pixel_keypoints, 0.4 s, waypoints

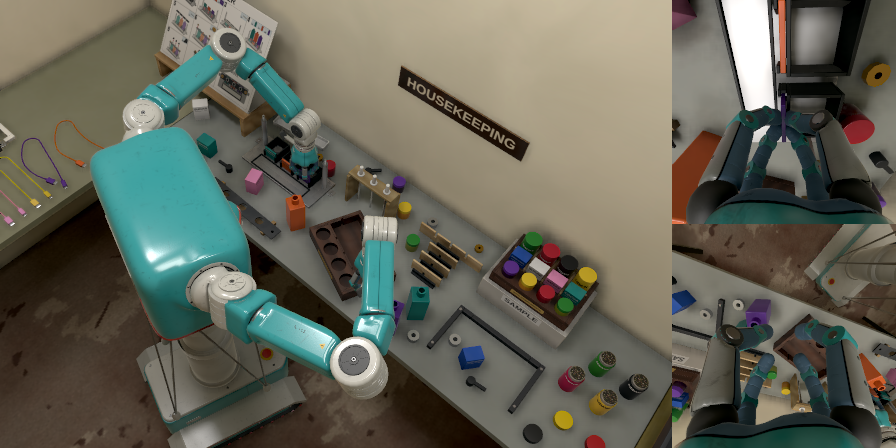R 81 139 1450, -4 57 82, -41 -76 50, 35, tips 0 -24 123, 24 0 123, 0 24 123, -24 0 123. L -97 -157 1896, -5 57 82, -4 -82 56, 4, tips 0 8 122, 10 0 122, 0 -9 123, -9 0 122. Base. Camera 1545, 4 -56 -83

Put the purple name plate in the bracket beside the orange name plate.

R538548500539604499528572501t500500500i500500500m500500500r500500500 L468384500468416501468429499t500505500i504500500m500496500r496500500
